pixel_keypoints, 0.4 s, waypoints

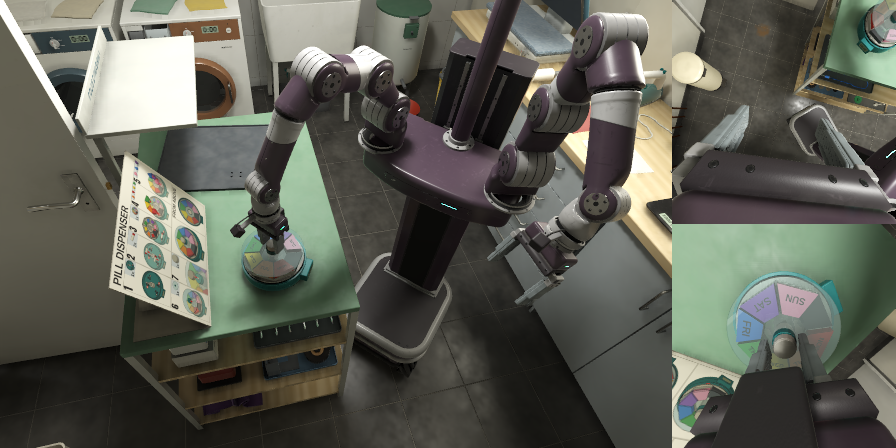R -174 52 1104, -3 62 79, 80 48 -35, 41. L 353 109 825, -45 64 62, -31 -76 57, 94. Base. Camera 1009, 4 -62 -79

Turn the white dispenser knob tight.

R431486499424525491447528508 L717524500 B500500500
